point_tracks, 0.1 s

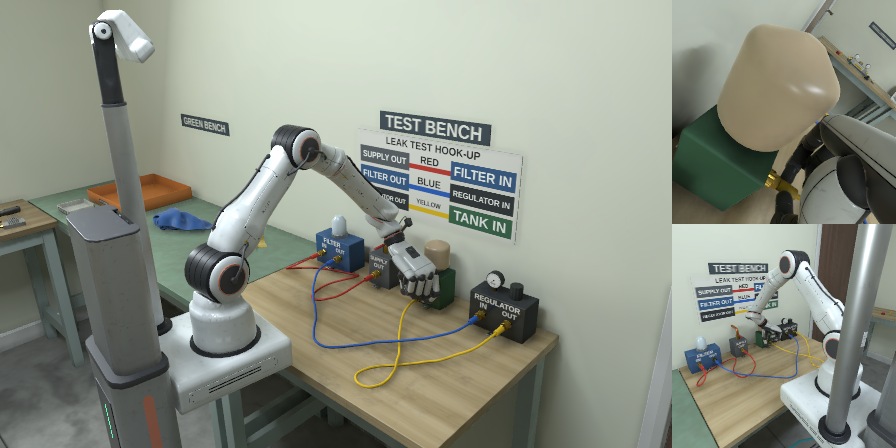R 249 236 1661, 1 94 35, 70 24 -67, 1, tips 22 50 154, 26 81 157, 9 64 89, -15 61 80, -31 60 72. Base. Camera 874, -3 -93 -37
0: (418.8, 264.9, 1.619)
1: (414.5, 299.8, 1.668)
2: (420.0, 302.1, 1.654)
3: (0.022, 0.050, 0.154)
4: (0.026, 0.081, 0.157)
5: (0.009, 0.064, 0.089)
6: (-0.015, 0.061, 0.080)
7: (-0.031, 0.060, 0.072)
base: (0.000, 0.000, 0.000)

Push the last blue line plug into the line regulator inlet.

0: (419.5, 264.5, 1.621)
1: (415.2, 299.5, 1.670)
2: (420.6, 301.7, 1.656)
3: (0.026, 0.065, 0.147)
4: (0.029, 0.065, 0.148)
6: (-0.015, 0.060, 0.080)
7: (-0.030, 0.060, 0.072)
